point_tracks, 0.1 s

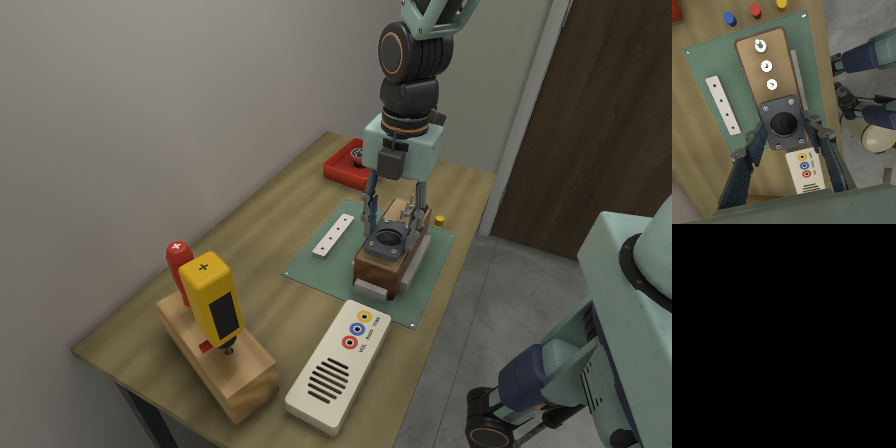R 88 10 657, -2 77 64, 89 30 -34, 57. Camera 525, 2 -77 -64
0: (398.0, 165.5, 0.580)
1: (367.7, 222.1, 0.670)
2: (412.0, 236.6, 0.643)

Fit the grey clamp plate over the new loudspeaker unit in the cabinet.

0: (397.3, 166.3, 0.580)
1: (370.6, 223.9, 0.668)
2: (407.8, 236.1, 0.646)
